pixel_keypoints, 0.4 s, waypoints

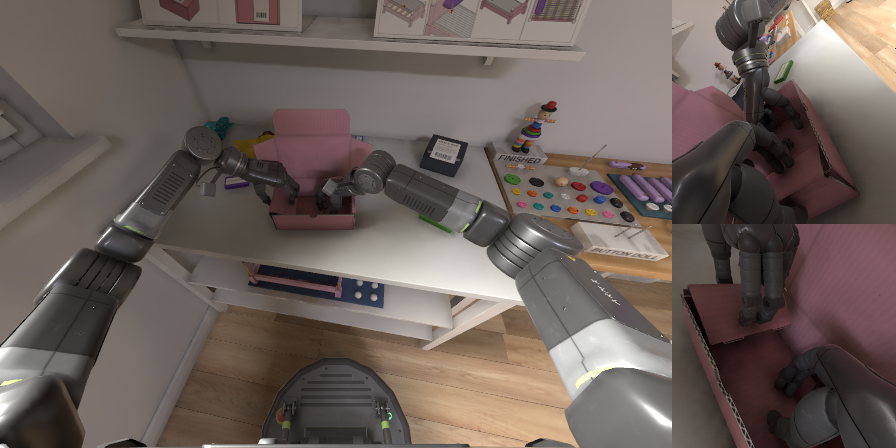R -25 -39 658, -19 69 70, -57 -65 49, 23, tips 17 30 123, 24 70 126, 7 67 123, -10 41 65, -21 39 58. L -144 -65 618, 18 52 84, -98 17 10, 42, tips 15 -10 125, 23 -67 125, 6 -68 125, -10 -40 65, -21 -39 59. Base. Head 0 46. Camera 515, 0 -61 -79

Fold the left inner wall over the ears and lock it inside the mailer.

R499435521497494513487478520t499495501i500499500m500503503r500500500l500500499 L428417505439466502453462508t500491499i500507499m500507499r500500498l500499498 B500500500
